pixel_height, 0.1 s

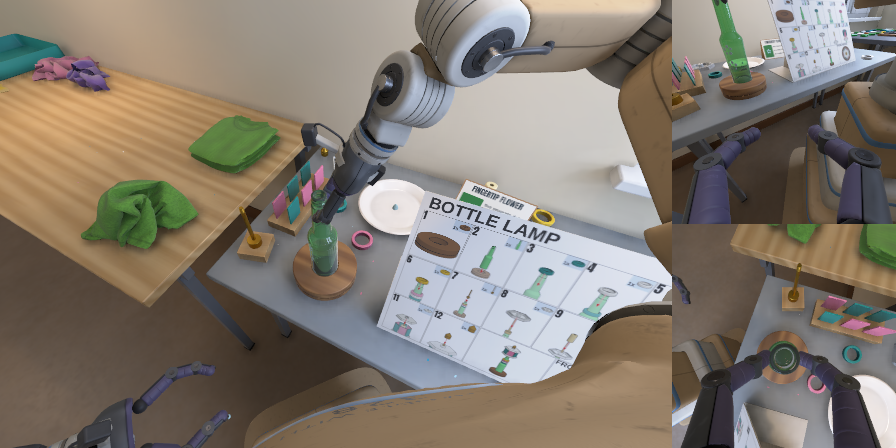R -25 341 311, -45 89 9, 20 0 98, 24, tips 0 -21 145, 0 20 146. L -196 493 51, 80 34 49, 52 0 -86, 55, tips 0 36 146, 0 -36 147. Base. Head -21 51. Camera 570, 0 78 63, 100 0 0

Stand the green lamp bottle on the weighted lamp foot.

R321210219500500500485t500532484i500454470 L210393077500500500499t500500500i500500500 B500500500
